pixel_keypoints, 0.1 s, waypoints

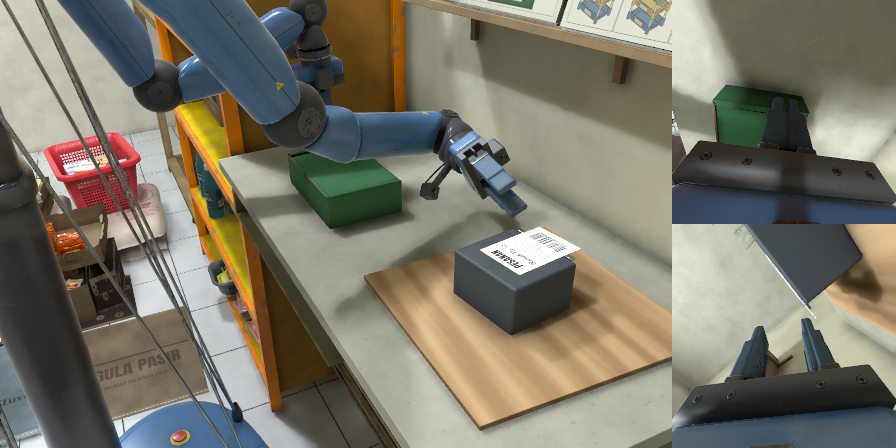R 257 -42 882, 29 54 -79, 50 62 61, 42. L -25 -221 1259, 13 85 50, 92 -30 27, 5. Base. Camera 1401, -6 -87 -48

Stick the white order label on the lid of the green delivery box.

R639418516671455519685493519 L479258500494339500480345499 B500500500
